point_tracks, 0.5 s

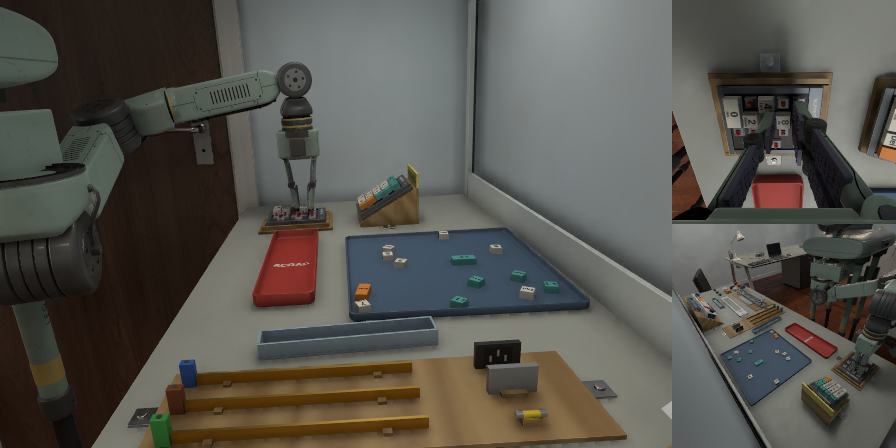R -70 -54 1014, 6 95 29, 100 -6 -1, 19. Base. Camera 288, -6 -96 -29
0: (297.7, 142.1, 0.979)
1: (293.4, 198.6, 1.014)
2: (311.5, 197.5, 1.014)
base: (0.000, 0.000, 0.000)

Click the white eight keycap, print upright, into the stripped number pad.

0: (297.6, 140.3, 0.976)
1: (292.5, 197.1, 1.012)
2: (312.1, 195.9, 1.011)
